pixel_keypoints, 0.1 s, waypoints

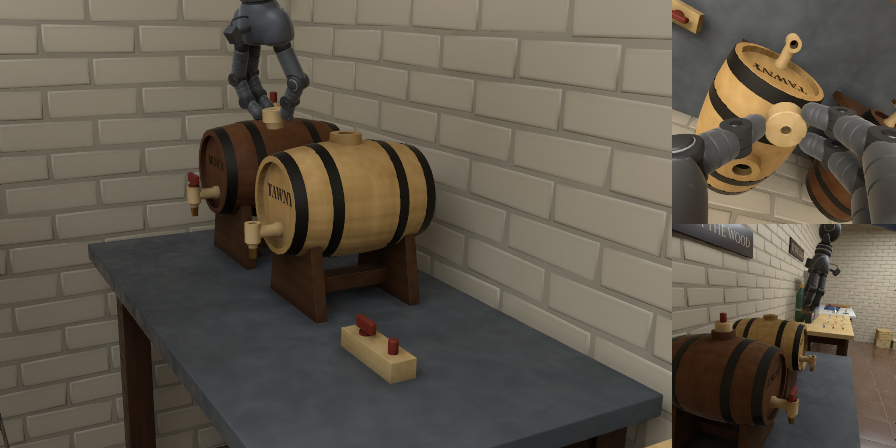R -105 -197 1329, 10 88 46, -80 -21 56, 30, tips 0 -27 176, 15 25 178, -15 26 178. Camera 521, 1 -97 -26

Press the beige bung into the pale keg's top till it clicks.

R475209531488315530473312524t500510497i500492498m500490497
